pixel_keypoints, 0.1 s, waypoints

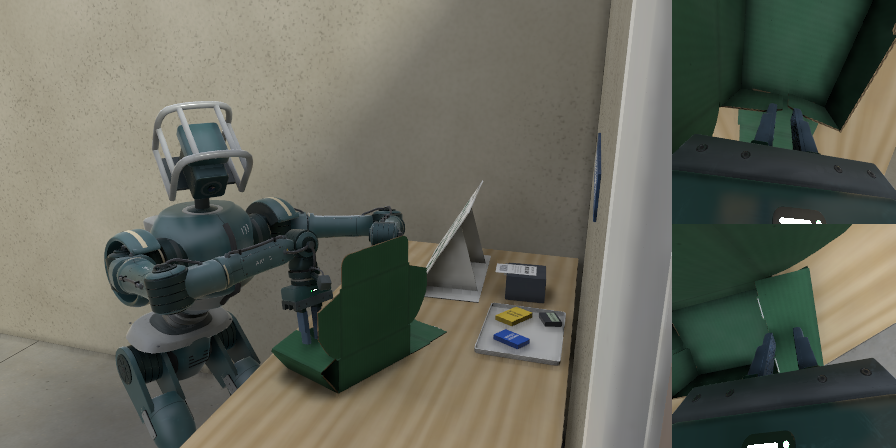R -52 248 1488, 12 98 13, -70 18 -69, 26. L 117 227 1659, 1 96 27, -72 -18 67, 21. Base. Camera 768, -1 -96 -28

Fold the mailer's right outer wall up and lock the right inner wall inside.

R479589497485663501470670500 L547575502540639504554647501 B500500500
